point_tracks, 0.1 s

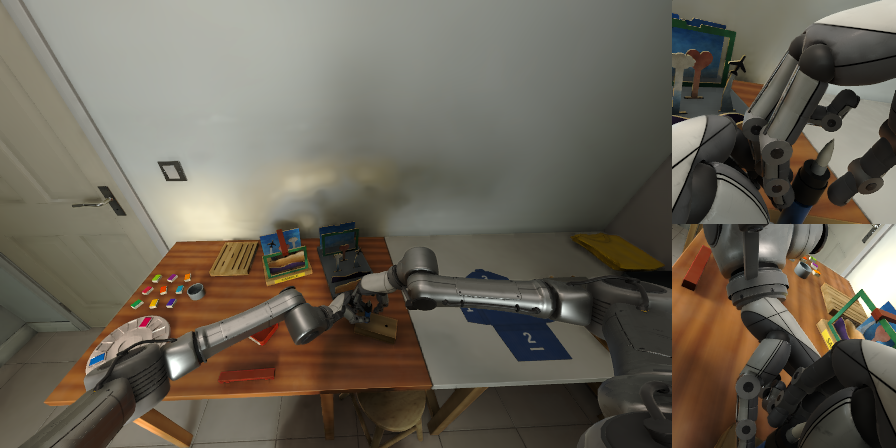R 102 257 686, 2 81 59, -94 -18 28, 26, tips 15 30 134, 26 72 135, 7 72 135, -11 44 71. L 96 290 714, 79 53 32, -6 59 -81, 3, tips 17 -38 133, 18 -65 134, 7 -48 68, -12 -47 60. Base. Camera 727, 0 -81 -59
0: (371.5, 281.2, 0.616)
1: (375.9, 309.1, 0.680)
2: (361.0, 304.8, 0.693)
3: (0.015, 0.030, 0.134)
4: (0.026, 0.072, 0.135)
5: (0.007, 0.072, 0.135)
6: (-0.011, 0.044, 0.071)
10: (335.4, 298.2, 0.675)
11: (365.2, 317.3, 0.705)
12: (364.8, 310.8, 0.723)
13: (0.017, -0.038, 0.133)
14: (0.018, -0.065, 0.134)
15: (0.007, -0.048, 0.068)
16: (-0.012, -0.047, 0.060)
base: (0.000, 0.000, 0.000)

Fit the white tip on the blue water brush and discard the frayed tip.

0: (372.0, 279.8, 0.617)
1: (375.8, 304.9, 0.690)
2: (361.1, 306.4, 0.686)
10: (335.1, 298.2, 0.675)
11: (364.9, 316.8, 0.706)
12: (364.7, 311.1, 0.722)
13: (0.019, -0.074, 0.115)
14: (0.024, -0.028, 0.113)
